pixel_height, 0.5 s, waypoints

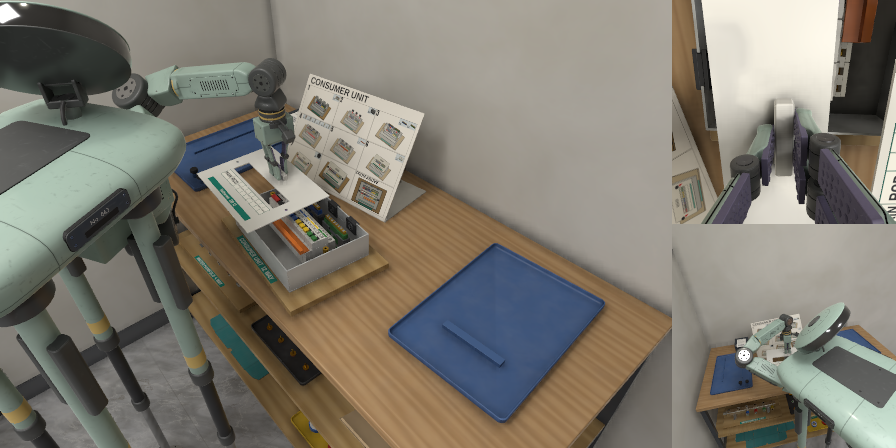R -171 671 1061, 0 100 1, -83 0 -56, 13. Base. Camera 829, -2 63 78, 100 4 0

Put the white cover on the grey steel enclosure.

R313190143500503499494 B500500500
